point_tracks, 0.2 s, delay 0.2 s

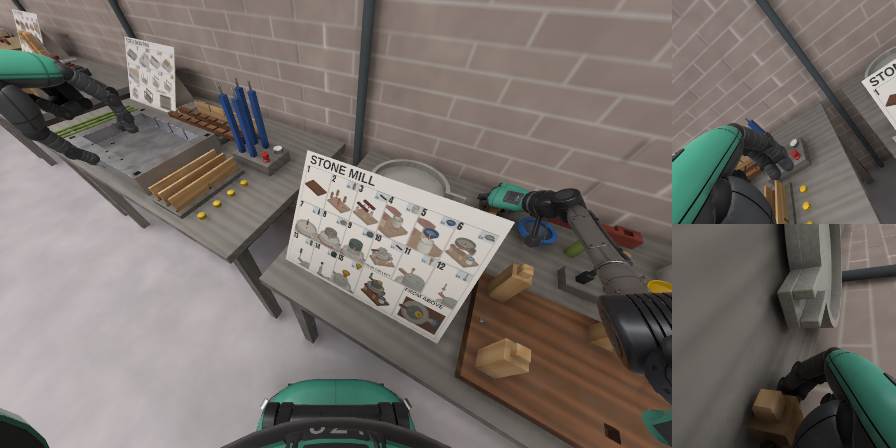R 516 -58 735, 37 8 93, -83 -43 36, 34, tips 15 20 124, 24 68 126, 6 70 125, -10 40 66, -21 40 60. L -329 -122 321, 10 44 89, -41 84 -36, 50, tips 15 -14 124, 24 -79 126, 6 -79 126, -10 -40 66, -21 -39 59. Base. Head 0 42. Camera 551, 0 -64 -77
0: (504.4, 198.8, 0.624)
1: (501.1, 208.7, 0.725)
2: (483.3, 202.1, 0.745)
3: (0.015, 0.020, 0.124)
4: (0.024, 0.068, 0.126)
5: (0.006, 0.070, 0.125)
6: (-0.010, 0.040, 0.066)
7: (-0.021, 0.040, 0.060)
10: (-23.6, 39.7, 0.213)
11: (85.4, 155.5, 0.308)
12: (123.5, 121.1, 0.333)
13: (0.015, -0.014, 0.124)
14: (0.024, -0.079, 0.126)
15: (0.006, -0.079, 0.126)
16: (-0.010, -0.040, 0.066)
17: (-0.021, -0.039, 0.059)
base: (0.000, 0.000, 0.000)
head: (-0.001, 0.734)

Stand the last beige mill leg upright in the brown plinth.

0: (507.7, 194.8, 0.612)
1: (500.6, 204.2, 0.717)
2: (488.9, 199.9, 0.730)
3: (0.019, 0.064, 0.107)
4: (0.021, 0.047, 0.118)
5: (0.005, 0.047, 0.116)
6: (-0.010, 0.040, 0.061)
7: (-0.020, 0.040, 0.056)
10: (-23.5, 39.6, 0.213)
11: (85.4, 155.5, 0.308)
12: (123.6, 121.0, 0.333)
13: (0.015, -0.014, 0.125)
head: (0.002, 0.734)
